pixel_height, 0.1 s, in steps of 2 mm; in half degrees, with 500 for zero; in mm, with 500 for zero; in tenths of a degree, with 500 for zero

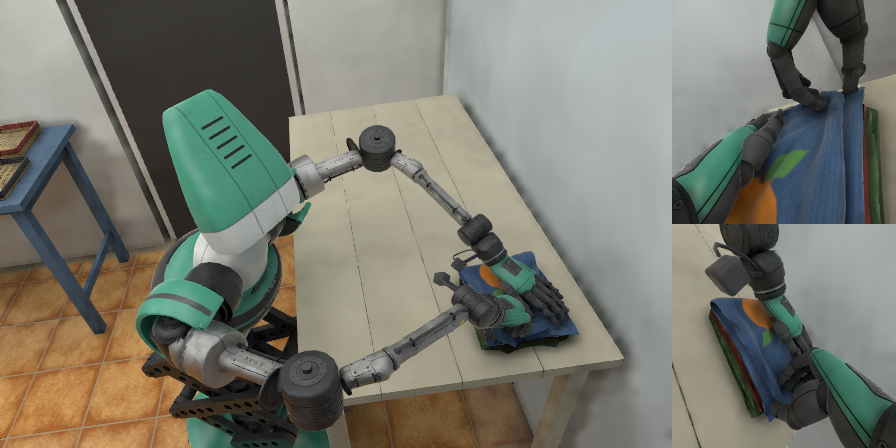R 261 897 653, 5 100 3, 81 -5 58, 23, tips 15 28 124, 21 66 125, 4 65 125, -12 66 122, -27 68 109. L 335 950 745, 14 98 -15, -70 20 68, 30, tips 55 -104 74, 26 -143 97, 4 -153 101, -18 -145 97, -40 -122 85. Base. Camera 1751, -7 65 76, 99 11 0

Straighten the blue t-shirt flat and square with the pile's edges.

R498326434500500500499t500500500m500500500r500501500l499500501 L517310401500500500499t500500500i500501500m500500500r500500500 B500500500
